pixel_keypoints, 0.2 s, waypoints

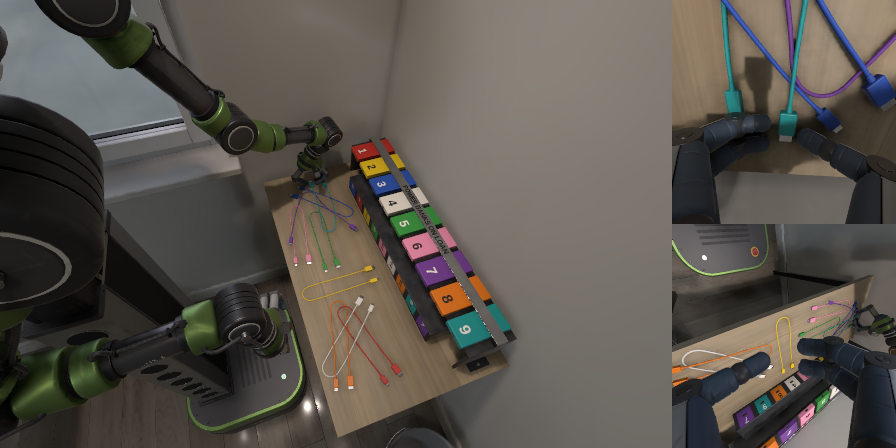R -126 213 746, 5 0 100, -27 -96 1, 25, tips 0 -22 130, 12 21 130, -12 21 130. L -94 -154 1220, -1 58 82, -95 25 -19, 25, tips 0 21 129, 12 -21 130, -12 -21 130. Base. Camera 910, 1 -58 -82

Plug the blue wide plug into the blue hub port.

R432661500448651500442619500t500500500i500500500m500500500 L474408493468445492482440494t500501501i500499500m500499500 B500500500
